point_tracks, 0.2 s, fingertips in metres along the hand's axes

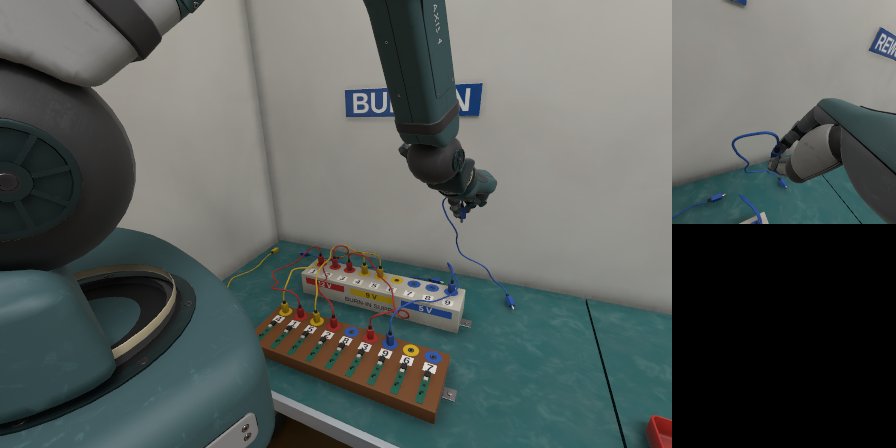R 255 -28 664, 8 56 82, 93 -34 15, 1, tips 15 36 124, 16 59 126, 6 45 63. Base. Camera 508, -6 -92 -39
0: (478.9, 167.2, 0.565)
1: (457.5, 210.9, 0.662)
2: (466.4, 207.5, 0.665)
3 thumb: (0.015, 0.036, 0.124)
4 index: (0.016, 0.059, 0.126)
5 middle: (0.006, 0.045, 0.063)
base: (0.000, 0.000, 0.000)

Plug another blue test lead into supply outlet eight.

0: (456.9, 189.7, 0.588)
1: (436.4, 226.6, 0.688)
2: (444.8, 223.6, 0.691)
3 thumb: (0.017, 0.047, 0.120)
4 index: (0.018, 0.049, 0.123)
